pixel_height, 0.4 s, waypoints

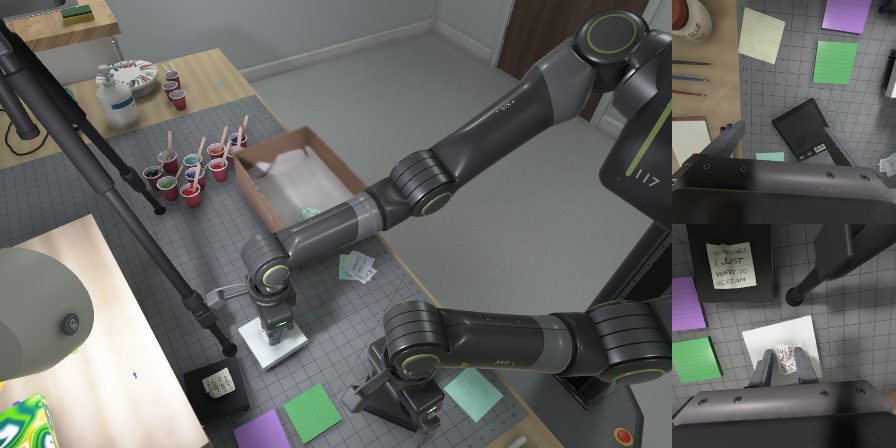R -127 754 422, -8 100 -4, -46 0 89, 30. L 91 683 258, 0 100 0, -50 0 86, 110. Camera 802, 0 73 68, 100 0 0

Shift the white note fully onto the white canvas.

R268312103496501507539 L396402119500500500500
